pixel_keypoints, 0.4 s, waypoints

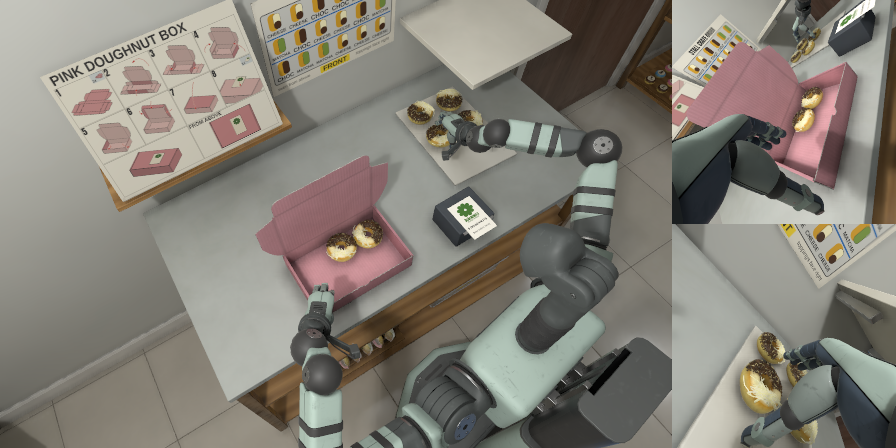R 323 -261 1402, -2 24 97, -33 -92 22, 81, tips 12 -12 102, 17 88 104, 3 92 104, -11 92 101. L -18 198 1072, 8 33 94, -7 94 -33, 79, tips 13 7 104, 18 -84 106, 3 -85 106, -11 -86 102. Base. Camera 1987, -7 -50 -86

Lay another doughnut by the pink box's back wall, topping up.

R619338511614387511602343510t501499500i500503499m500500500r500500500 L486614500490658501493598499t500500500i500498500m500500500r500500500 B500500500
